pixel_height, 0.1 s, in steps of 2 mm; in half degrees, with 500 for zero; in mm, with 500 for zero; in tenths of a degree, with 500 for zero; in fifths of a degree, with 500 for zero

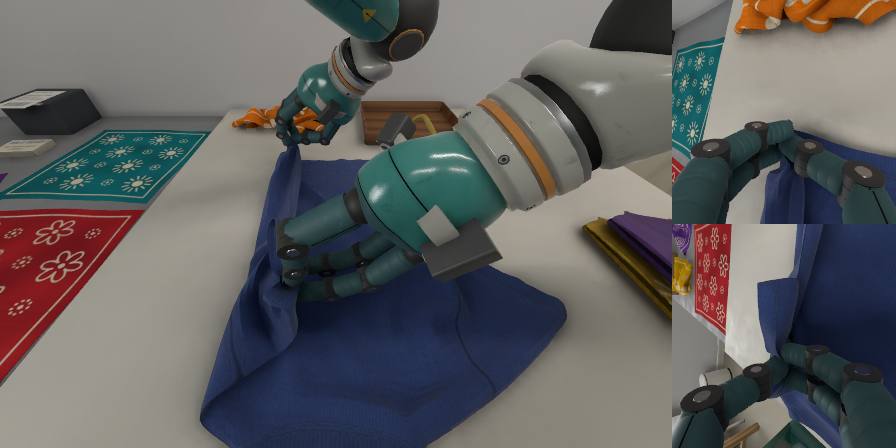R -28 171 111, -72 69 0, 67 71 23, 0, tips 0 -6 143, 12 6 145, -12 7 145. L -72 190 407, -58 71 40, 80 58 12, 0, tips 0 5 143, 12 -1 143, -12 -8 146. Base. Head 0 45. Camera 1046, 0 71 71, 100 0 0

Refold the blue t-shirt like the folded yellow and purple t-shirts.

R312280433502498506500t500510495i500492496m500491496 L296138426503500504500t500491495i500504498m500512494 B500500500
